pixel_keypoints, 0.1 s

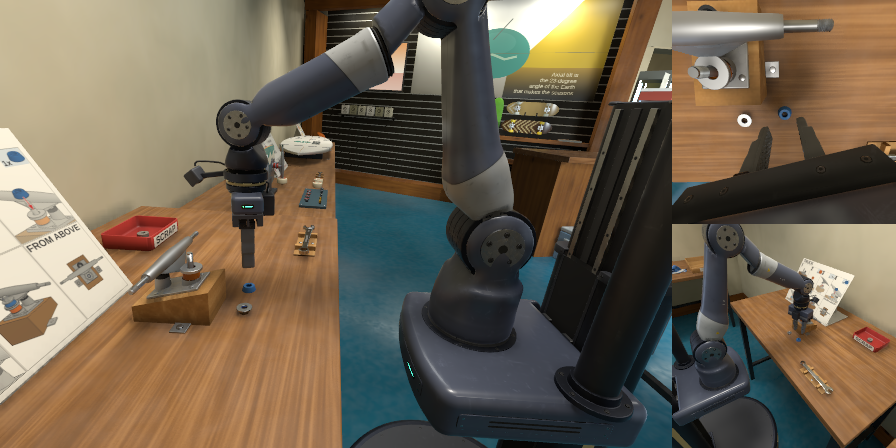R -157 55 578, -7 94 33, -28 -34 90, 36. Base. Camera 323, 7 -94 -33

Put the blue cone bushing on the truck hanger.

R411473520410578518415557520 B500500500
